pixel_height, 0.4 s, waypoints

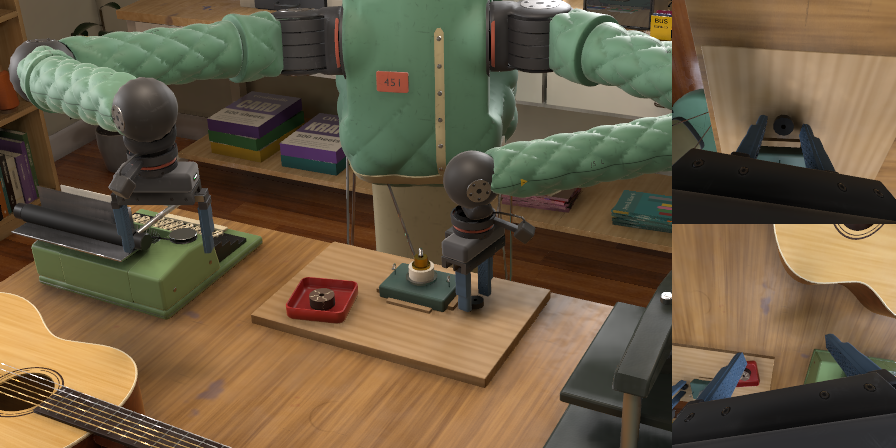R -299 717 1327, 0 100 0, -99 0 15, 110. L 157 909 1435, 1 100 0, -65 0 -76, 46. Camera 949, -4 47 88, 100 7 0

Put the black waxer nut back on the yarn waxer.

R167242232500500500500 L474298033500500500500
